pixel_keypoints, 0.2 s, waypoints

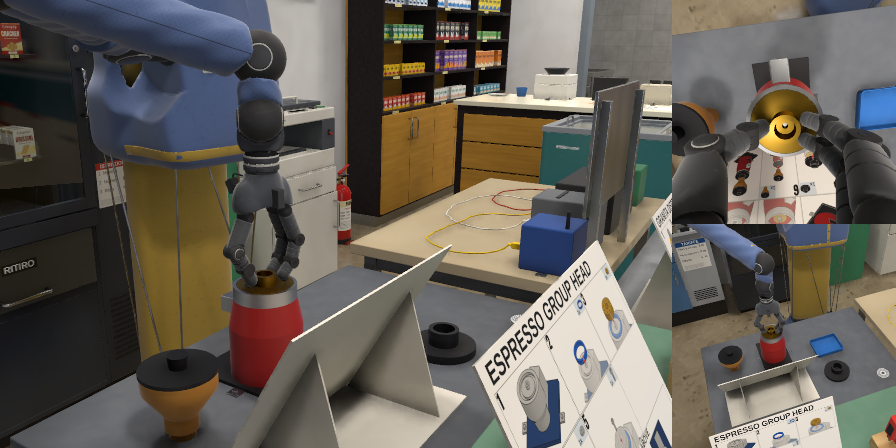R -125 82 1133, -1 96 28, 70 -20 69, 38, tips 0 -30 176, 15 30 178, -15 31 177. Base. Camera 588, 0 -96 -28

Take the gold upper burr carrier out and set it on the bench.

R426469500416574502438563498t500502500i500496500m500496500 B500501500
